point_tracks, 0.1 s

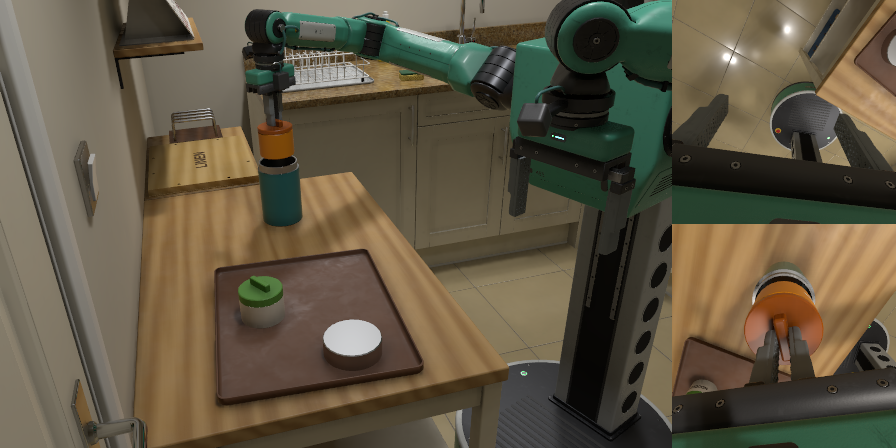R -144 -244 1392, 4 89 45, 67 -36 65, 12. L 255 -2 679, 4 89 45, -57 -35 74, 110. Base. Camera 661, -4 -89 -45
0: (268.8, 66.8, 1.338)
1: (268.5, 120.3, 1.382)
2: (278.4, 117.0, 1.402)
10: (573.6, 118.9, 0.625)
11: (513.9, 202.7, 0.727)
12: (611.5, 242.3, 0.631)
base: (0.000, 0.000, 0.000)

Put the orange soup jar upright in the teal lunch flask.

0: (269.6, 75.9, 1.347)
1: (271.1, 128.2, 1.395)
2: (277.3, 126.0, 1.408)
10: (573.9, 119.1, 0.625)
11: (514.0, 202.8, 0.727)
12: (611.7, 242.5, 0.631)
